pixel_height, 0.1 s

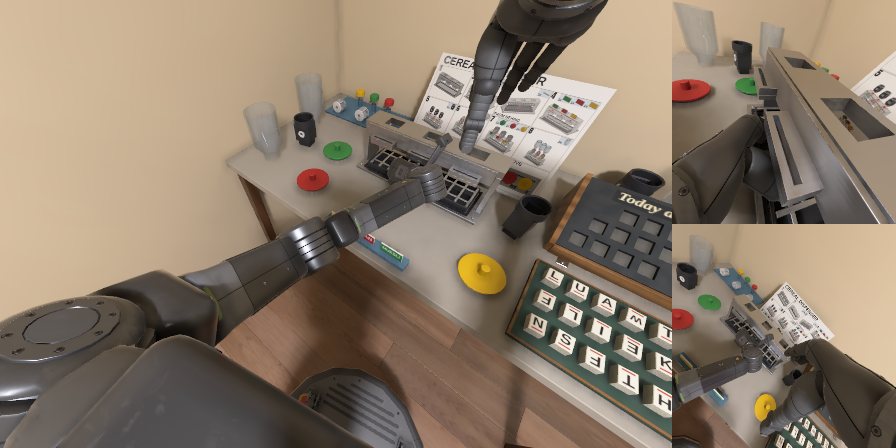R 163 162 289, 0 100 0, 43 0 90, 96, tips 15 -12 123, 21 106 124, 4 106 125, -13 107 122, -28 104 102. L 211 511 594, 48 67 56, 77 -2 -64, 59, tips 15 4 125, 15 -98 125, 7 -44 74, -10 -41 66, -21 -39 60. Base. Head 26 48. Camera 546, -3 79 61, 100 4 0

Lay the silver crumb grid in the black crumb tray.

R474114383500500500500 L409171036500500500503t500503500i500500500m500500500r500500500l500500500 B500500500
